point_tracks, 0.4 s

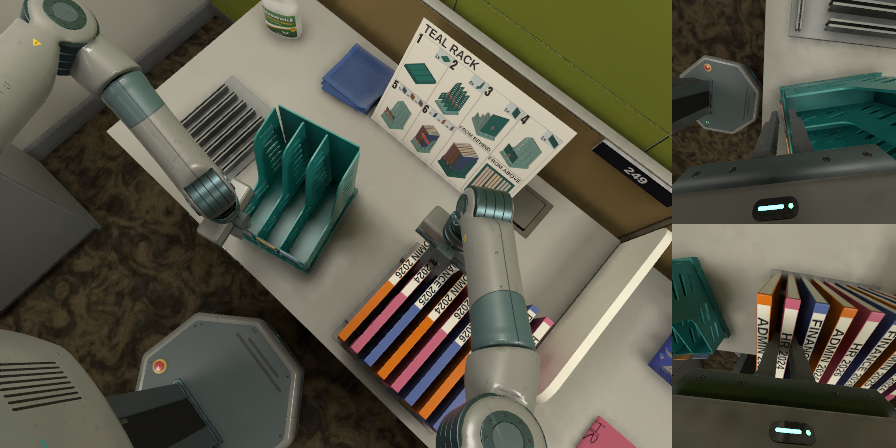R 185 93 940, -18 44 88, 73 66 -18, 18. L -215 11 1044, 1 25 97, 49 -84 21, 20. Camera 1139, 0 -27 -96
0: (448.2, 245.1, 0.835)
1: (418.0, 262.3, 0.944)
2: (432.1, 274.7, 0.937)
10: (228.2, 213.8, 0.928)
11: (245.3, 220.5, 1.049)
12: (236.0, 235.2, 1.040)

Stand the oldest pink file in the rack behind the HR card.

0: (450.8, 243.4, 0.782)
1: (424.7, 261.7, 0.893)
2: (432.8, 268.8, 0.890)
10: (224.9, 204.8, 0.882)
11: (243.9, 214.0, 1.002)
12: (233.4, 228.9, 0.994)
